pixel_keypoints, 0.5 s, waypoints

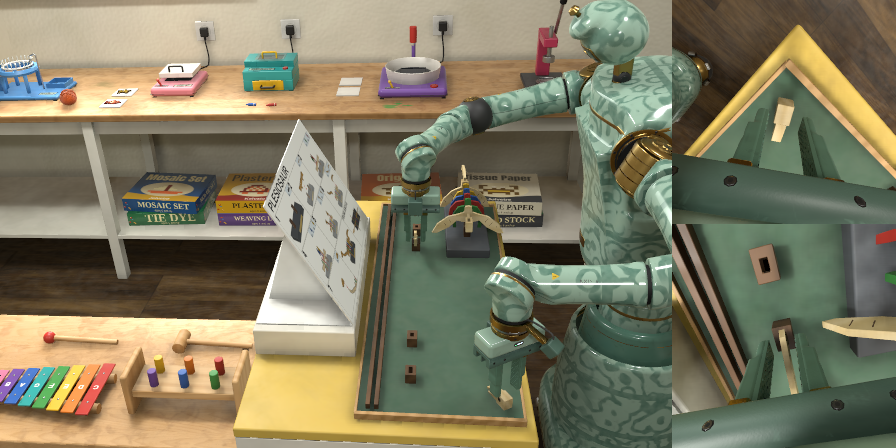R 189 27 1720, 5 87 49, 99 1 -13, 24. L 293 277 1251, 5 87 49, -91 24 -34, 32. Base. Camera 927, -5 -87 -49

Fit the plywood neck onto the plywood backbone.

R578446499574513498582514500 B500500500
